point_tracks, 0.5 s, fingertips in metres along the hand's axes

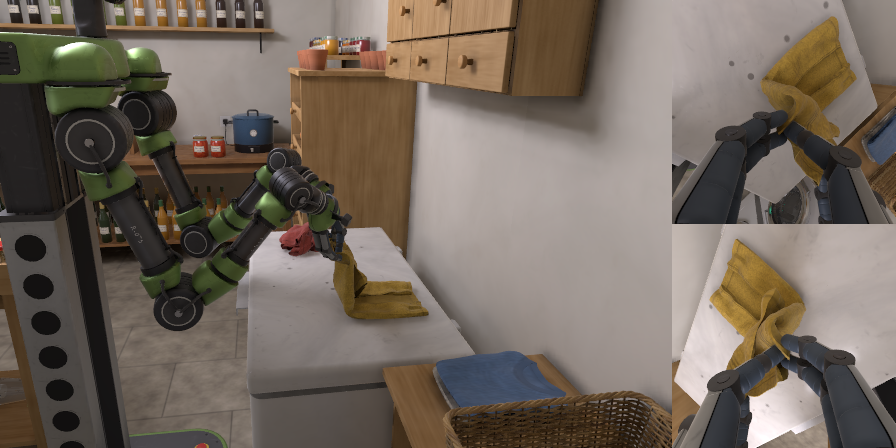R 0 72 1193, 25 83 50, -57 54 -61, 0, tips 0 -8 146, 12 5 147, -12 3 147. L -17 32 1305, 30 93 20, 77 -12 -62, 0, tips 0 8 146, 12 -5 148, -12 -3 146. Base. Camera 1484, 1 -95 -32
0: (322.1, 211.1, 1.133)
1: (337.4, 249.7, 1.199)
2: (332.7, 254.4, 1.187)
3 thumb: (0.000, -0.008, 0.146)
4 index: (0.012, 0.005, 0.147)
5 middle: (-0.012, 0.003, 0.147)
10: (314.9, 192.9, 1.282)
11: (331.5, 234.6, 1.299)
12: (325.8, 235.3, 1.311)
13 thumb: (0.000, 0.008, 0.146)
14 index: (0.012, -0.005, 0.148)
15 middle: (-0.012, -0.003, 0.146)
base: (0.000, 0.000, 0.000)

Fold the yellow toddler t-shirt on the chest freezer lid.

0: (346.2, 210.0, 1.143)
1: (358.5, 249.3, 1.207)
2: (353.6, 253.8, 1.195)
3 thumb: (0.000, 0.021, 0.127)
4 index: (0.012, -0.018, 0.134)
5 middle: (-0.012, -0.020, 0.134)
10: (336.3, 192.1, 1.288)
11: (350.9, 234.1, 1.307)
12: (344.8, 234.7, 1.318)
13 thumb: (0.000, -0.021, 0.127)
14 index: (0.012, 0.021, 0.134)
15 middle: (-0.012, 0.017, 0.134)
